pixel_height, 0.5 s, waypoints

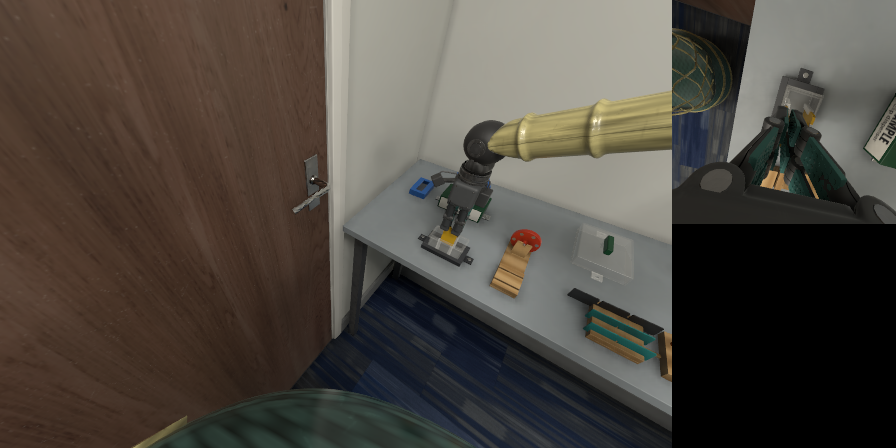R 305 475 505, -1 100 0, 63 0 77, 3. Camera 583, 0 68 73, 100 0 0

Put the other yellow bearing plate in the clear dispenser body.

R447234074500500500497
